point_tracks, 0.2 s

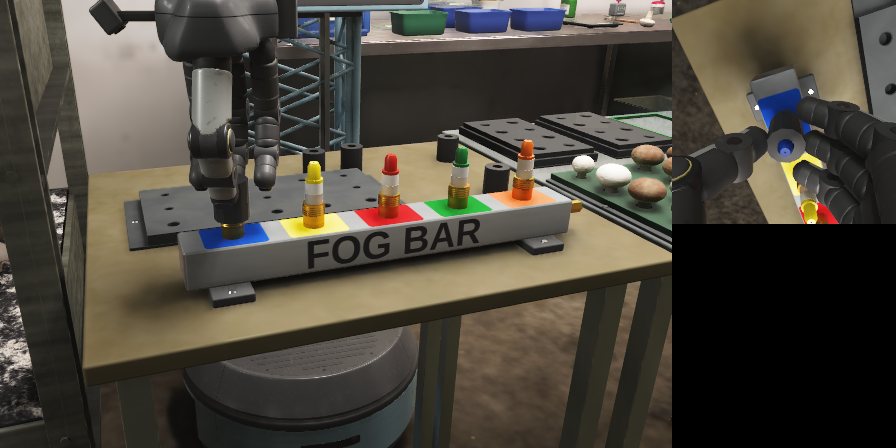R -98 -45 573, -1 93 38, 2 -38 92, 27, tips 0 -24 175, 30 18 177, 0 26 178, -30 20 176. Camera 293, 0 -92 -39
0: (218.9, 36.2, 0.527)
1: (222.6, 181.6, 0.551)
2: (231.8, 165.8, 0.595)
3: (0.000, -0.024, 0.175)
4: (0.030, 0.018, 0.177)
5: (0.000, 0.026, 0.178)
6: (-0.030, 0.020, 0.176)

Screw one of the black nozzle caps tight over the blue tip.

0: (219.5, 36.4, 0.528)
1: (218.2, 178.3, 0.560)
2: (237.4, 168.5, 0.587)
3: (0.000, -0.007, 0.168)
4: (0.030, 0.014, 0.175)
5: (0.000, 0.011, 0.174)
6: (-0.030, 0.015, 0.175)
